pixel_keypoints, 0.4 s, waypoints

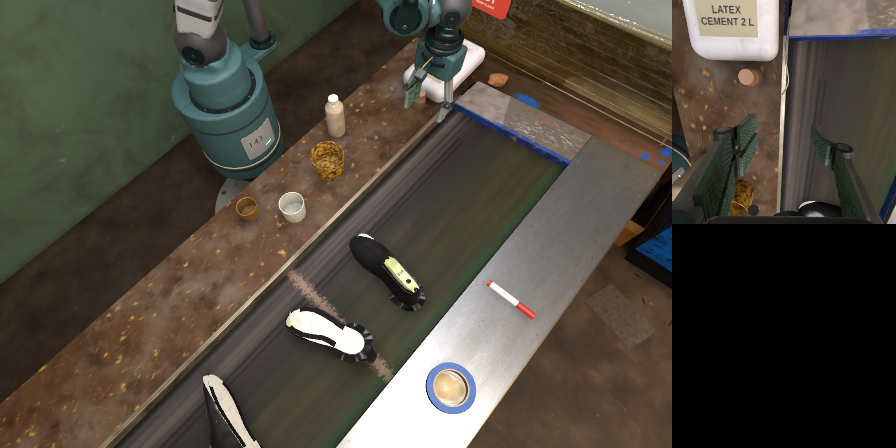R 263 -341 1151, 2 46 89, 74 59 -32, 90. Camera 1040, -8 -43 -90

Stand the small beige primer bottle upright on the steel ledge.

R593240561569279552602297562
